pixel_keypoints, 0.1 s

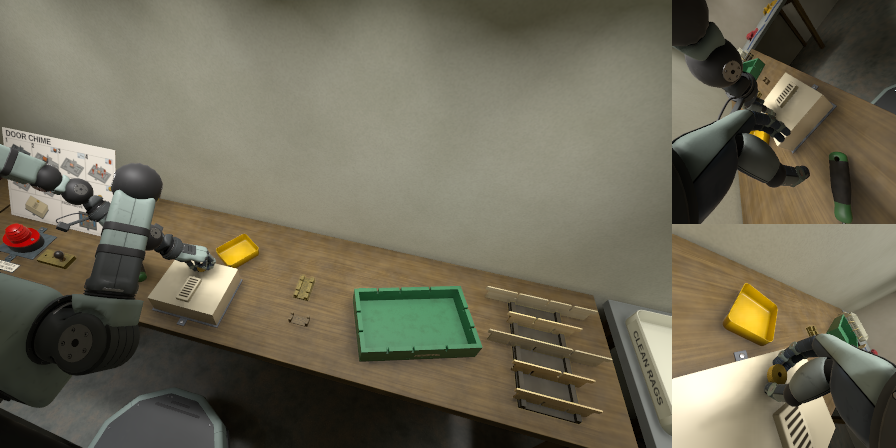R -413 131 1081, -5 68 73, 96 -16 22, 23, tips 11 20 104, 21 55 106, 5 57 105, -8 36 47. L -608 69 1034, -7 70 72, -96 -24 14, 47, tips 13 -9 104, 20 -69 105, 5 -69 105, -8 -34 55. Base. Camera 972, 5 -69 -72

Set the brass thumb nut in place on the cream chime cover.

R356524501356565500374560501t501497500i500503500m500502500r500500500 L279490500283528500305538499t500500500i500500500m500500500r500500500 B500500500
